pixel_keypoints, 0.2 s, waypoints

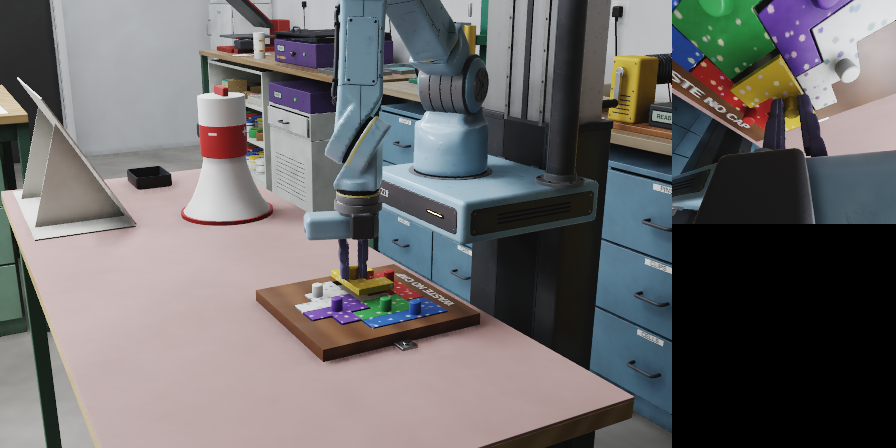R 33 67 1152, 1 96 28, -99 5 -13, 14. Base. Camera 446, -1 -96 -29

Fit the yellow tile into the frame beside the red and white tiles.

R522449500528566499515567501 B500500500
